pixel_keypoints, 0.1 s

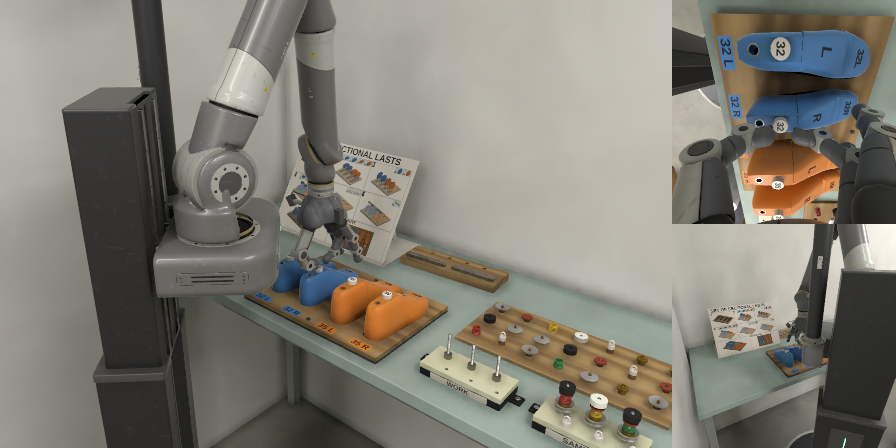R -35 93 1366, -1 92 39, 69 -27 67, 19, tips 0 -23 158, 30 97 175, 0 19 160, -30 96 176. Base. Camera 709, 1 -92 -38

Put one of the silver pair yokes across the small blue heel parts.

R495471499489545502500540497t500502500i500517490m500500500r500517490 B500500500
